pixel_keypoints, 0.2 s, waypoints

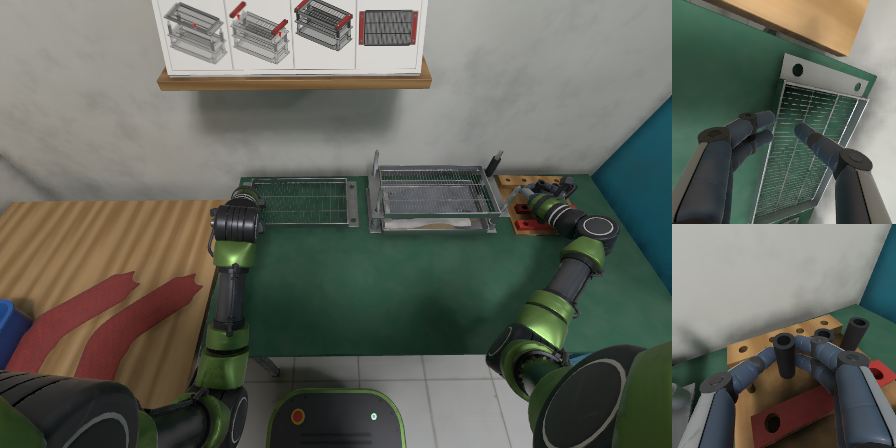R 582 -103 860, 32 -50 81, 94 28 -20, 16, tips 0 -15 145, 12 18 146, -12 17 146. L -214 -17 813, -5 22 97, -15 -97 21, 22, tips 0 20 146, 12 -18 147, -12 -19 146. Base. Head 0 55. Camera 1509, 0 -57 -82

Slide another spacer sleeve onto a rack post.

R716463473700434474708437477t500507497i500493498m500493498 L411471500420476501422502499t500500500i500500500m500500500 B500500500
